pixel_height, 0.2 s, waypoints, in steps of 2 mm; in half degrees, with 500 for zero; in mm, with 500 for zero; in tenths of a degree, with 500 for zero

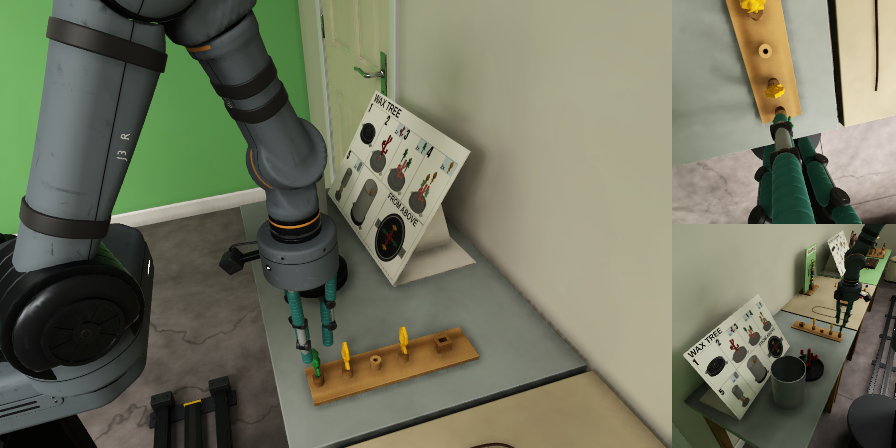R -72 505 469, 0 100 0, 72 0 -70, 33. Base. Camera 1389, -4 54 84, 100 7 0

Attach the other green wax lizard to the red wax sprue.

R312351430500500500500 B500500500
